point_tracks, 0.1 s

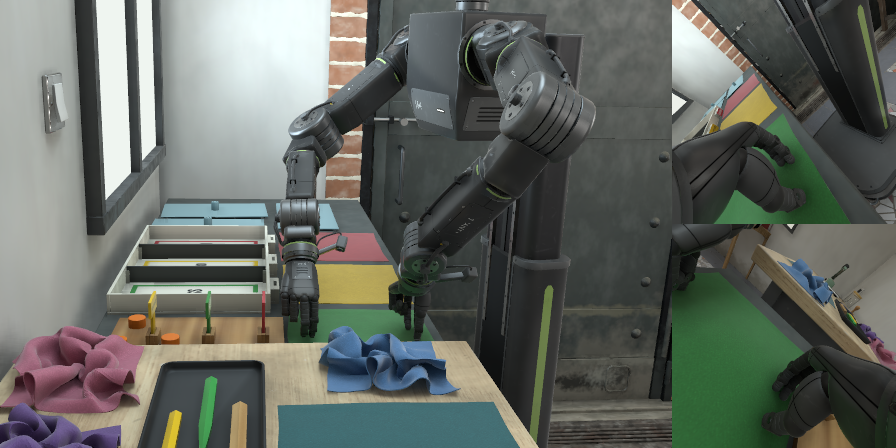R -49 182 1256, -3 97 23, 9 23 -97, 22, tips 13 11 105, 20 48 105, 5 45 106, -8 34 55, -18 33 50. L 138 183 1275, -3 97 26, 9 26 -96, 32, tips 12 -11 105, 20 -53 106, 6 -60 106, -8 -34 55, -18 -32 50. Base. Camera 501, 3 -97 -25
0: (308.2, 261.4, 1.228)
1: (306.1, 323.7, 1.276)
2: (307.3, 332.8, 1.235)
3: (0.013, 0.011, 0.105)
4: (0.020, 0.048, 0.105)
5: (0.005, 0.045, 0.106)
6: (-0.008, 0.034, 0.055)
7: (-0.018, 0.033, 0.050)
10: (417.7, 262.0, 1.244)
11: (416.3, 333.1, 1.250)
12: (410.7, 321.3, 1.300)
13: (0.012, -0.011, 0.105)
14: (0.020, -0.053, 0.106)
15: (0.006, -0.060, 0.106)
16: (-0.008, -0.034, 0.055)
17: (-0.018, -0.032, 0.050)
base: (0.000, 0.000, 0.000)

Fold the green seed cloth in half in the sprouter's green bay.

0: (308.4, 262.4, 1.229)
1: (306.3, 325.3, 1.274)
2: (307.4, 333.1, 1.238)
3: (0.013, 0.013, 0.104)
4: (0.020, 0.043, 0.105)
5: (0.005, 0.039, 0.106)
10: (418.1, 263.6, 1.243)
11: (415.1, 331.2, 1.263)
12: (412.8, 326.2, 1.284)
13: (0.014, -0.038, 0.098)
14: (0.018, -0.040, 0.101)
15: (0.005, -0.048, 0.101)
16: (-0.008, -0.034, 0.053)
17: (-0.018, -0.032, 0.048)
